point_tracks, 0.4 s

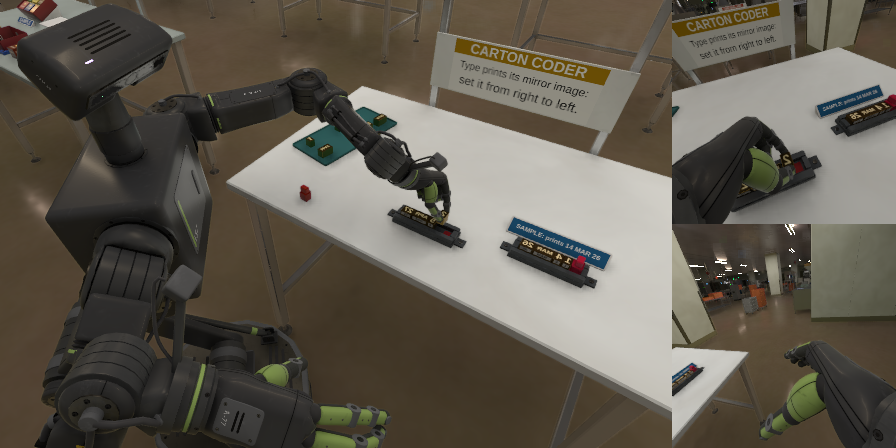R 0 184 442, 60 15 79, 73 29 -61, 96, tips 15 -12 123, 21 106 124, 4 106 125, -13 107 122, -28 104 102. L 242 -24 917, 38 83 41, -60 56 -58, 7, tips 15 -33 123, 15 -64 125, 7 -45 62, -10 -42 56, -22 -41 51. Base. Camera 705, -3 -71 -70
0: (251.7, 415.5, 0.347)
1: (298.9, 363.9, 0.477)
2: (377.0, 422.4, 0.406)
3: (0.015, -0.012, 0.123)
4: (0.021, 0.106, 0.124)
5: (0.004, 0.106, 0.125)
6: (-0.013, 0.107, 0.122)
7: (-0.028, 0.104, 0.102)
10: (426.5, 165.6, 0.867)
11: (438.8, 215.7, 0.909)
12: (444.1, 209.2, 0.925)
13: (0.015, -0.033, 0.123)
14: (0.015, -0.064, 0.125)
15: (0.007, -0.045, 0.062)
16: (-0.010, -0.042, 0.056)
17: (-0.022, -0.041, 0.051)
base: (0.000, 0.000, 0.000)

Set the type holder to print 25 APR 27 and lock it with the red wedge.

0: (251.6, 415.5, 0.347)
1: (298.9, 364.0, 0.477)
2: (377.0, 422.3, 0.406)
10: (425.0, 167.5, 0.871)
11: (438.7, 215.9, 0.916)
12: (442.5, 211.0, 0.927)
13: (0.020, -0.070, 0.104)
14: (0.023, -0.026, 0.105)
17: (-0.021, -0.041, 0.051)
